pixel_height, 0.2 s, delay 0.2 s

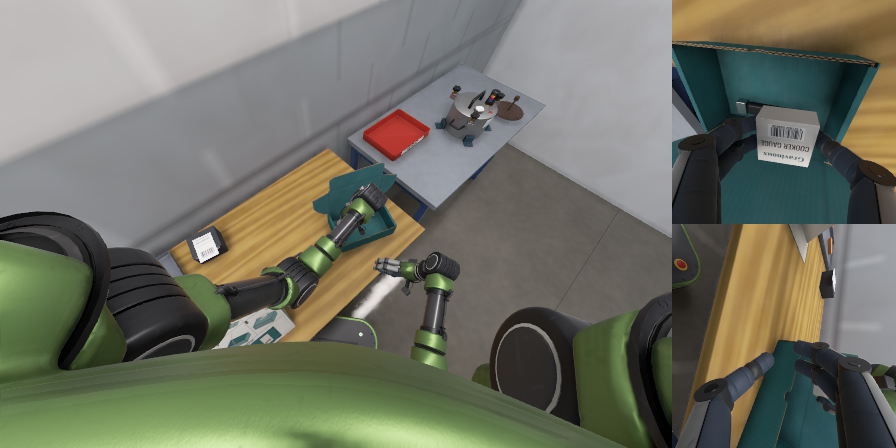R 164 831 247, -82 50 28, -47 -87 16, 21, tips 0 -20 146, 12 18 147, -12 18 147. L 69 818 443, 10 95 31, -92 21 -34, 53, tips 0 38 145, 12 -32 146, -12 -32 146. Base. Camera 952, 0 89 46, 100 0 0

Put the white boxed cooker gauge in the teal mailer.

R379267122i500499500m500500500 L357220124495501505485t500489498i500508499m500509498 B500500500
